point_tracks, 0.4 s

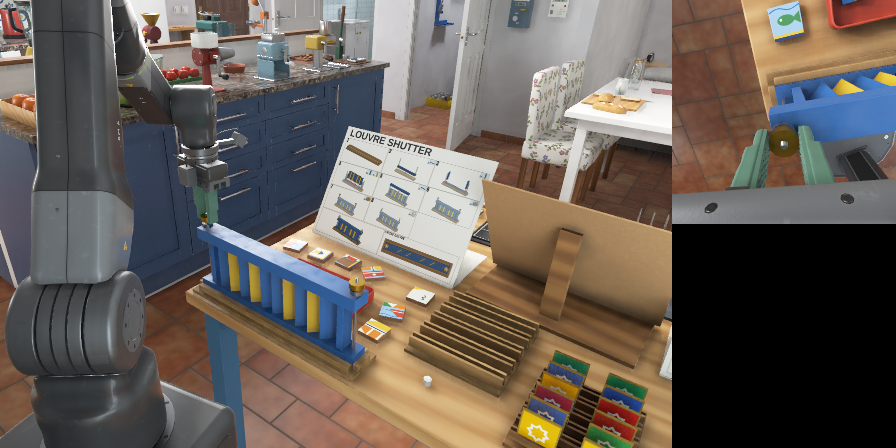R -266 -19 1020, -2 89 45, 73 32 -60, 26. Base. Camera 1429, 3 -89 -45
0: (200.6, 158.3, 0.966)
1: (200.0, 210.3, 1.033)
2: (212.8, 217.1, 1.006)
base: (0.000, 0.000, 0.000)

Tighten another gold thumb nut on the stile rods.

0: (200.2, 158.1, 0.966)
1: (207.7, 211.4, 1.028)
2: (204.2, 215.5, 1.010)
